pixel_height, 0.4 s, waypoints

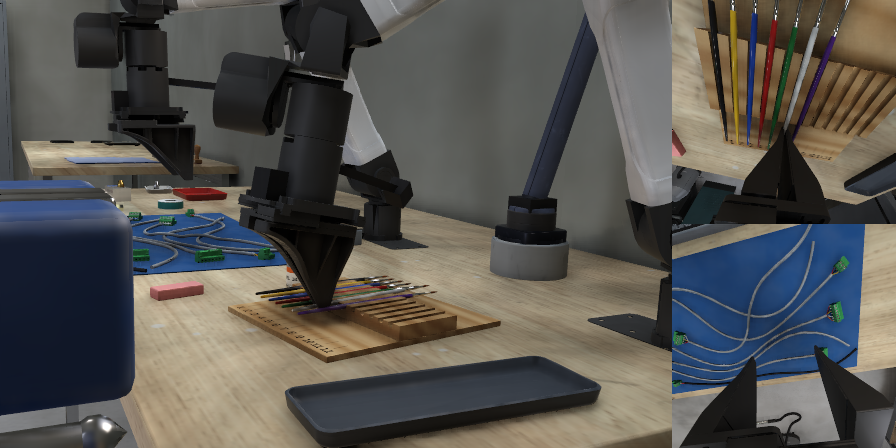R -222 81 1025, 2 100 2, 42 1 -91, 75. L -7 173 667, -15 98 -10, 58 0 -81, 2. Camera 197, 0 15 99, 100 -3 0

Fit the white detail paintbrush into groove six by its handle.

R181169116 L323297024500500500515
